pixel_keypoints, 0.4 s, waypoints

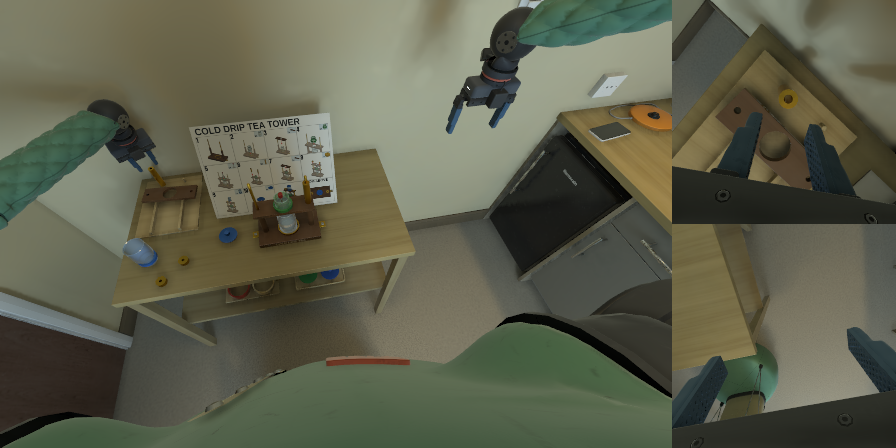R 350 -254 723, 0 55 84, 98 -16 11, 110. L -628 -198 933, -13 41 91, 76 -54 35, 40. Base. Camera 805, 0 -55 -84

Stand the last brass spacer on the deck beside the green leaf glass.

R656283499 L291372503319402503301415503 B500500500
